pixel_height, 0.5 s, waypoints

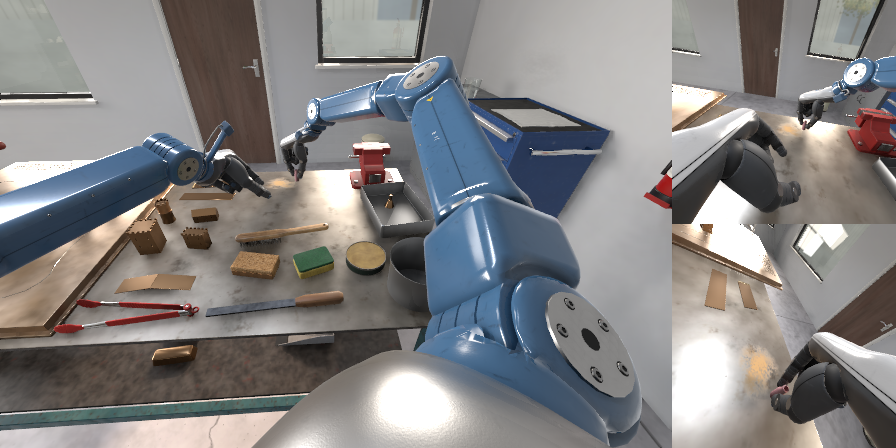R -156 502 975, 0 100 0, -80 0 59, 1, tips 22 50 177, 23 83 179, 9 62 105, -14 57 94, -30 55 85. L -214 397 685, 59 75 29, 45 0 -89, 31, tips 21 -30 177, 22 -103 178, 9 -61 105, -14 -57 94, -30 -56 85. Camera 537, 0 61 79, 100 0 0

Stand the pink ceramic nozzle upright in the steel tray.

R295168050500500500499t501510496i502489496m500500492r500500493l501502493 L260186140500500500499t500500500i500500500m500500500r500500500l500500499
